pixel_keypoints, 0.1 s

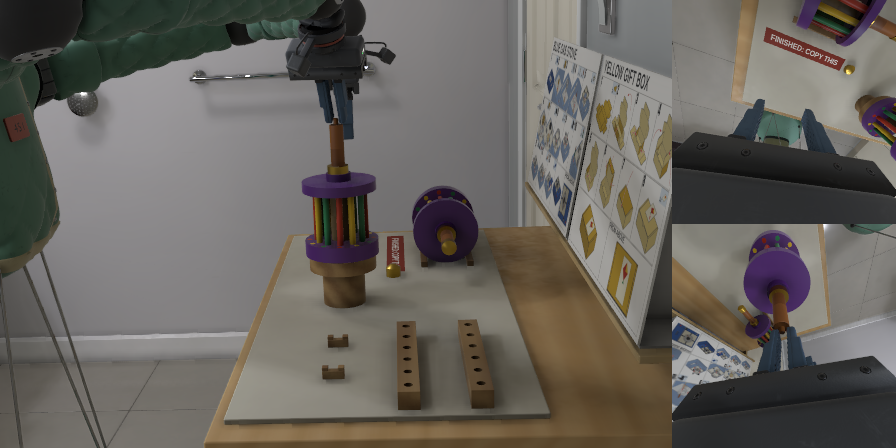R 0 -171 1411, 14 77 62, -97 -1 23, 10. L 21 -176 1715, 5 97 25, 4 25 -97, 53. Camera 509, -5 -97 -26

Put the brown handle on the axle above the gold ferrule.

R487240502 L507263500511364500509355500
